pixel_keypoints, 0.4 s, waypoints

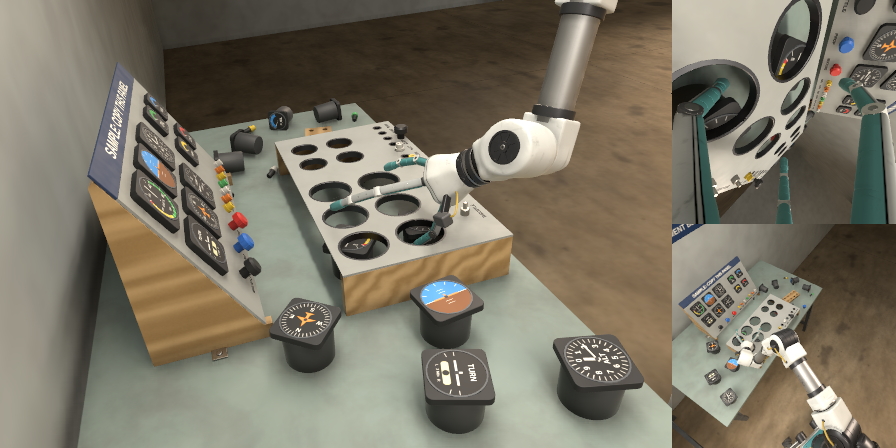R 75 -28 954, -62 26 74, -52 -85 -13, 175, tips 0 -96 199, 83 48 200, -83 48 200. Base. Camera 1392, -8 -85 -53

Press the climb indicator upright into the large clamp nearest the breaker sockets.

R590453505567542516528396524t500500500i500500500m500500500 B500500500
